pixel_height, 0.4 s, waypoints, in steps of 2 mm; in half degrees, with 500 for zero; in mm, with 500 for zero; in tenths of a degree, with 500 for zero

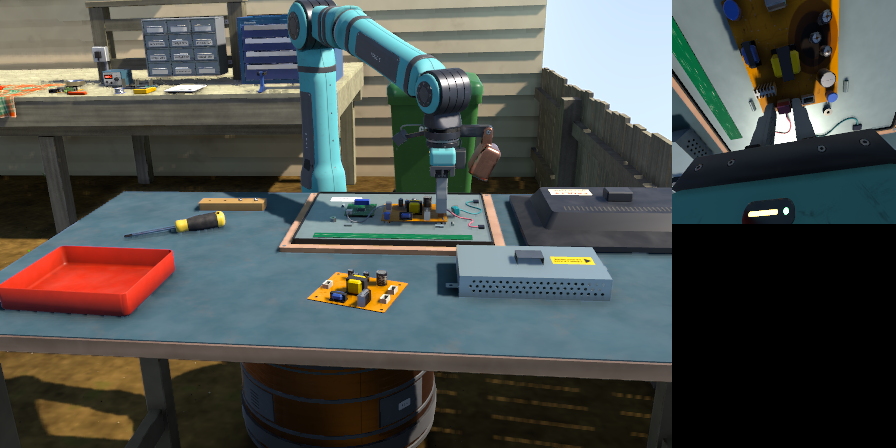R 197 400 1220, 0 100 0, 14 0 99, 24. Base. Camera 1296, -1 33 94, 100 4 0

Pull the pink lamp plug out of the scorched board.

R441200452500500500476 B500500500
